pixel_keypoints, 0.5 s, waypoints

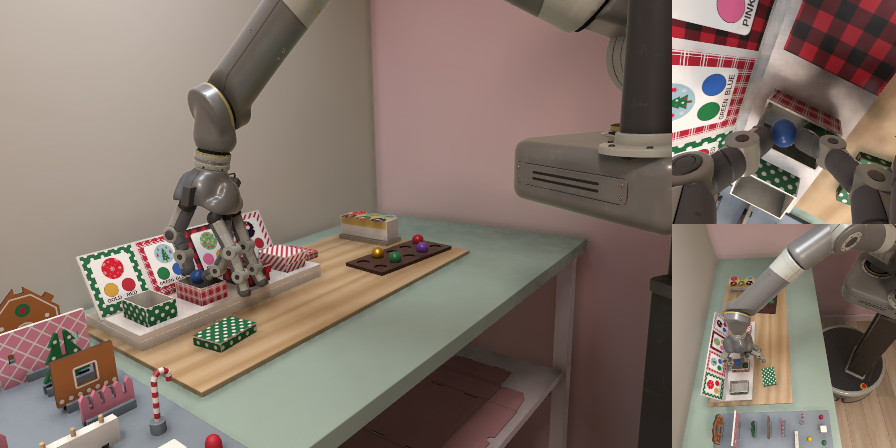R -240 75 939, -18 95 25, 92 25 -29, 17, tips 0 -21 176, 30 108 170, 0 19 178, -30 108 169. Base. Camera 371, -5 -97 -24

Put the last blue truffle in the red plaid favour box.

R372469500358564499369570503t500504499i500506495m500494498r500501500
